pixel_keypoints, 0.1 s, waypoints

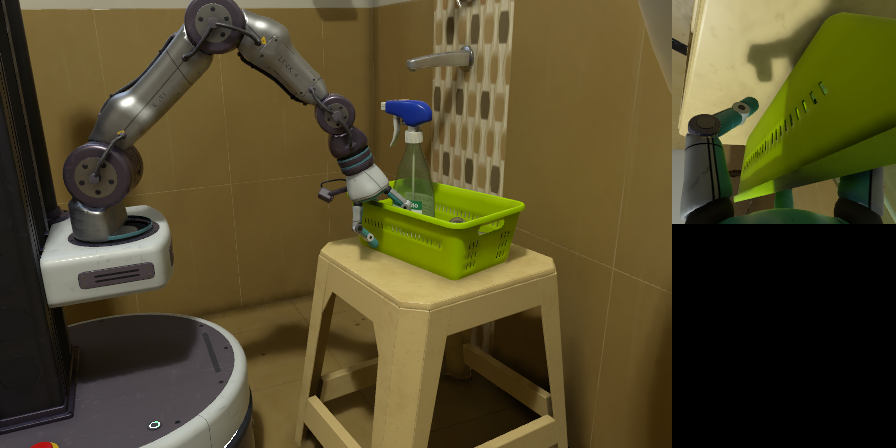R 93 12 992, 42 85 32, 74 -52 43, 59, tips 0 -35 123, 33 19 122, -30 17 122. Camera 785, -3 -95 -30

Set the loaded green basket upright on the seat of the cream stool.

R524420500536525501565493499t500501500i497498502m500500501
